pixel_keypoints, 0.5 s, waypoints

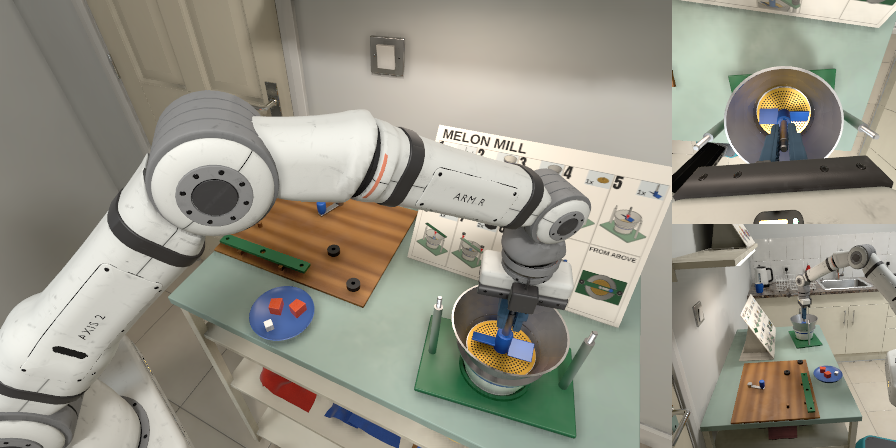R 265 147 617, 9 75 65, 94 15 -30, 11. Base. Camera 693, -8 -74 -66

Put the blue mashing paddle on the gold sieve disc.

R693544470658622480691632472
